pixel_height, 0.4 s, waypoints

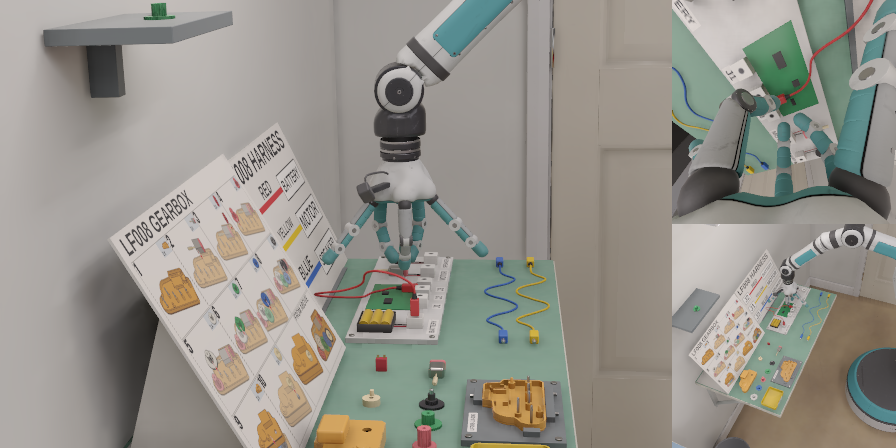R 84 456 1609, 0 100 0, -4 0 100, 26, tips 0 -21 146, 112 -36 130, 12 17 147, -12 17 147, -112 -37 130. Camera 521, -1 24 97, 100 4 0

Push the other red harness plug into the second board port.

R402262055501500507501t500500500i502499498m500501500r500501500l500500500
